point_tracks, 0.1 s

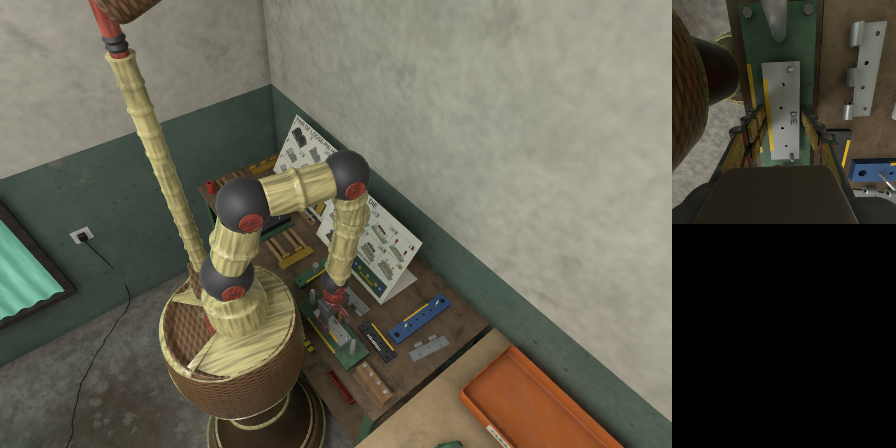R -13 348 1417, -3 65 76, 80 -44 41, 58. Base. Camera 2173, 3 -65 -76
0: (332.1, 306.2, 1.326)
1: (322.1, 329.5, 1.401)
2: (340.1, 317.3, 1.433)
base: (0.000, 0.000, 0.000)

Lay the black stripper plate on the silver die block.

0: (332.2, 305.8, 1.323)
1: (322.1, 329.1, 1.399)
2: (340.1, 317.0, 1.431)
